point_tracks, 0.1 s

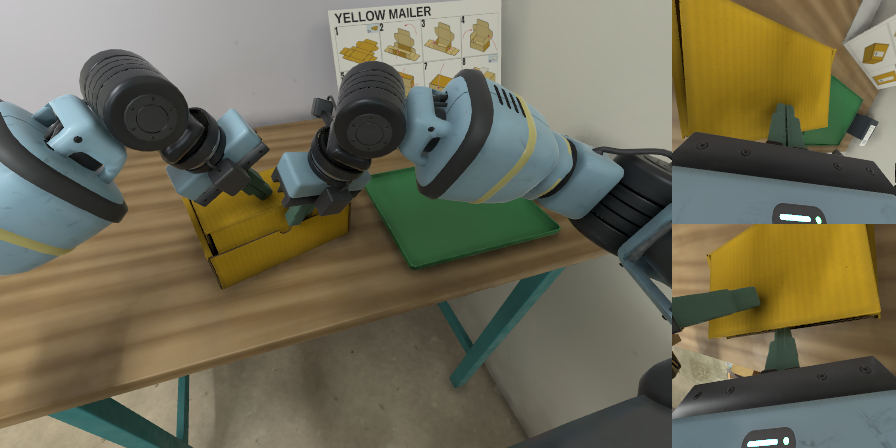R -61 -12 473, -46 48 74, 79 -16 59, 0. L -111 -51 478, 34 29 89, 76 -64 -8, 0. Base. Head -17 46. Camera 1255, 0 -70 -72
0: (330.2, 164.8, 0.384)
1: (287.9, 216.1, 0.468)
2: (299.6, 214.2, 0.479)
10: (203.5, 148.5, 0.370)
11: (265.4, 184.2, 0.477)
12: (255.4, 192.9, 0.479)
base: (0.000, 0.000, 0.000)
head: (-0.295, 0.802)

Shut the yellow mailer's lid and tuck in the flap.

0: (340.6, 159.5, 0.373)
1: (295.2, 212.6, 0.457)
2: (307.0, 210.8, 0.469)
10: (207.4, 149.6, 0.378)
11: (266.3, 185.9, 0.485)
12: (253.5, 196.4, 0.486)
head: (-0.294, 0.803)
